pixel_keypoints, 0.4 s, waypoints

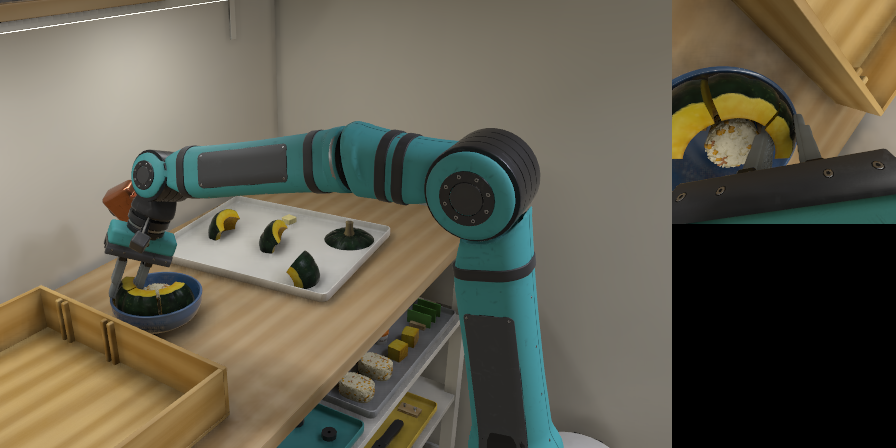R -371 119 1184, -38 89 26, -86 -24 -44, 25. Base. Camera 668, 1 -91 -42

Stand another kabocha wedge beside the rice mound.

R309509500305604503272595497 B500500500
